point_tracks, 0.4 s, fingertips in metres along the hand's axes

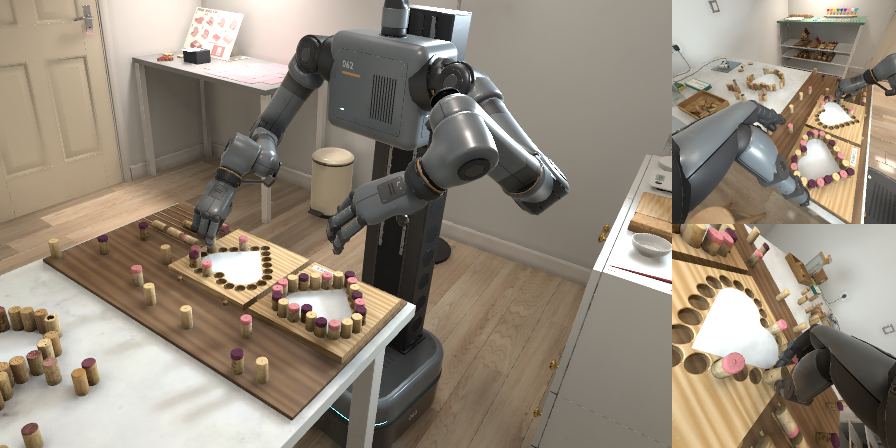R -296 36 1204, -32 83 45, -24 39 -89, 5, tips 14 31 122, 25 60 124, 6 44 72, -13 40 64. L 54 2 838, -7 52 85, 98 -14 17, 96, tips 17 13 122, 29 -106 123, 6 -107 125, -18 -107 121. Base. Camera 675, 6 -88 -47
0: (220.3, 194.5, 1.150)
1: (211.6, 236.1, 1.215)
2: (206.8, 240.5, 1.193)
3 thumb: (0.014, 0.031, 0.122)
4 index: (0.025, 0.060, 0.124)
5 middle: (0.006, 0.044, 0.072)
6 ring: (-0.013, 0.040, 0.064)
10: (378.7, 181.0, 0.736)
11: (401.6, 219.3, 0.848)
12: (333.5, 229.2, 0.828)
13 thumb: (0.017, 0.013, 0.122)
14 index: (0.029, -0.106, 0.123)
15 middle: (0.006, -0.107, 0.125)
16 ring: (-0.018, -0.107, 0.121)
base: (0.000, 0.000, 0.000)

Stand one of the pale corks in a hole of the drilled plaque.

0: (219.9, 198.1, 1.157)
1: (211.3, 239.4, 1.222)
2: (207.4, 243.0, 1.204)
3 thumb: (0.021, 0.059, 0.111)
4 index: (0.023, 0.032, 0.109)
5 middle: (0.006, 0.044, 0.067)
6 ring: (-0.013, 0.040, 0.059)
10: (377.3, 181.0, 0.736)
11: (400.5, 219.2, 0.848)
12: (332.3, 229.3, 0.828)
